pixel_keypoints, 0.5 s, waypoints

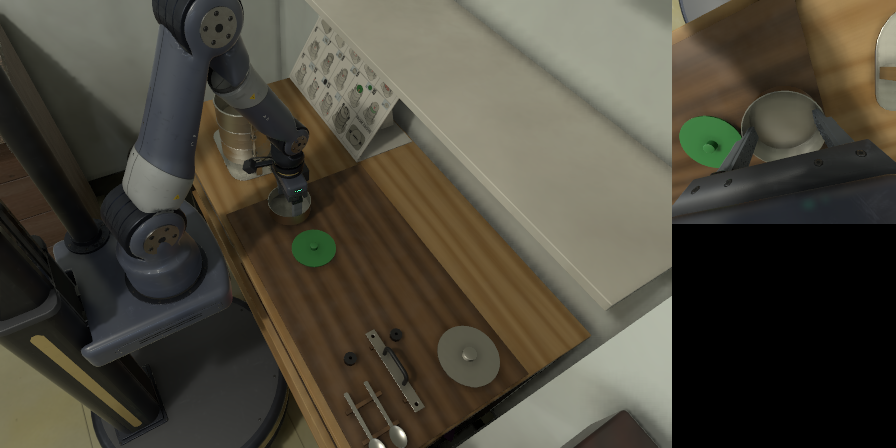R -114 -52 1106, -7 59 81, -43 -75 51, 81. Base. Camera 907, 7 -59 -80

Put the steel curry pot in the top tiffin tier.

R443353436455438437436389445 B500500500
